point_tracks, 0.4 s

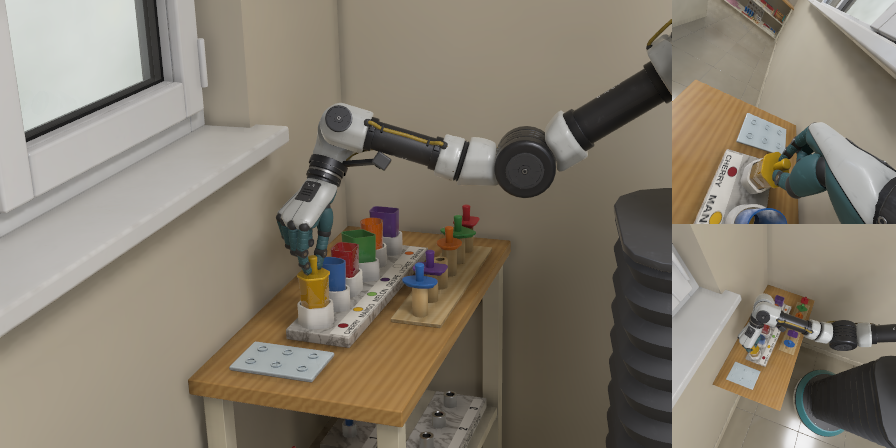R -38 67 1817, 4 94 34, -62 29 -73, 3, tips 16 36 124, 15 61 125, 6 45 64, -10 42 58, -21 41 52. Base. Camera 809, -5 -94 -34
0: (308.2, 194.4, 1.777)
1: (316.1, 261.0, 1.825)
2: (307.5, 265.3, 1.809)
3: (0.016, 0.036, 0.124)
4: (0.015, 0.061, 0.125)
5: (0.006, 0.045, 0.064)
6: (-0.010, 0.042, 0.058)
7: (-0.021, 0.041, 0.052)
base: (0.000, 0.000, 0.000)

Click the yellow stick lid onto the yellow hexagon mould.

0: (308.1, 185.4, 1.772)
1: (318.0, 251.6, 1.824)
2: (305.8, 257.6, 1.801)
3: (0.016, 0.027, 0.125)
4: (0.016, 0.069, 0.125)
5: (0.006, 0.045, 0.065)
6: (-0.011, 0.041, 0.058)
7: (-0.021, 0.040, 0.054)
